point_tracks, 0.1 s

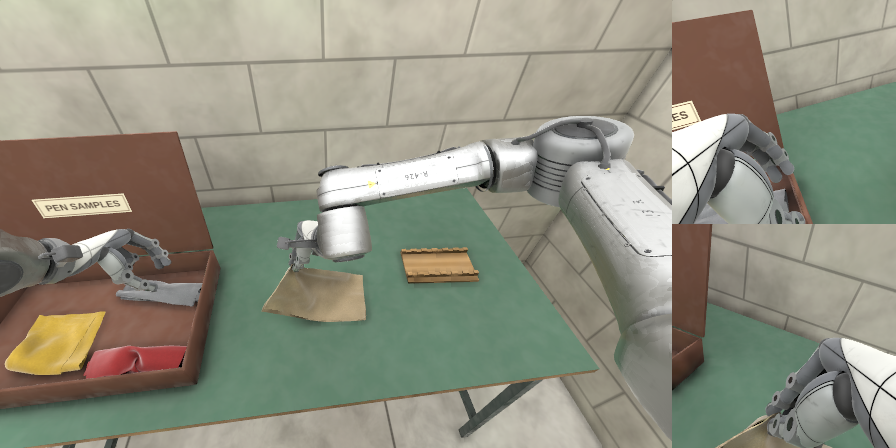R -86 85 655, -35 71 62, -13 -69 72, 0, tips 17 40 135, 26 53 136, 7 53 135, -11 47 60. L -347 94 571, 43 62 66, 13 68 -72, 40, tips 14 -22 134, 25 -78 135, 7 -79 135, -11 -44 71. Base. Camera 1511, 0 -73 -69
0: (312.4, 222.9, 0.581)
1: (296.3, 264.9, 0.648)
2: (296.1, 257.9, 0.663)
3: (0.017, 0.040, 0.135)
4: (0.026, 0.053, 0.136)
5: (0.007, 0.053, 0.135)
6: (-0.011, 0.047, 0.060)
10: (95.0, 235.0, 0.492)
11: (149.8, 284.9, 0.549)
12: (159.5, 260.0, 0.593)
13: (0.014, -0.022, 0.134)
14: (0.025, -0.078, 0.135)
15: (0.007, -0.079, 0.135)
16: (-0.011, -0.044, 0.071)
base: (0.000, 0.000, 0.000)

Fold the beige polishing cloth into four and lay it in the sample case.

0: (327.6, 214.1, 0.570)
1: (304.1, 257.0, 0.632)
2: (303.6, 250.0, 0.646)
3: (0.019, 0.060, 0.127)
4: (0.023, 0.044, 0.132)
5: (0.006, 0.045, 0.131)
6: (-0.011, 0.046, 0.060)
10: (103.7, 219.4, 0.482)
11: (159.7, 271.2, 0.539)
12: (168.7, 246.9, 0.582)
16: (-0.011, -0.044, 0.072)
